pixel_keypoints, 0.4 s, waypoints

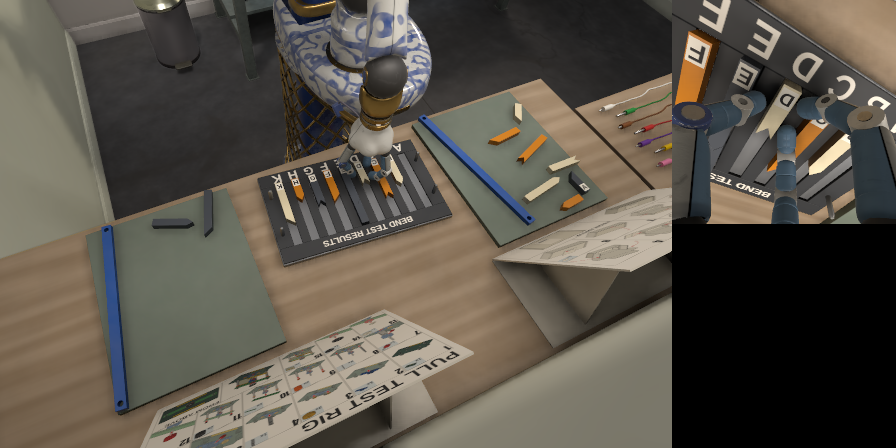R 62 -119 903, -8 51 85, 94 -24 23, 28, tips 0 -26 146, 16 12 144, -16 12 144. Base. Camera 751, 3 -50 -87

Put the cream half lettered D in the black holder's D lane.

R536349478515413479540405482t500499501i507501503m492501503 B500500500
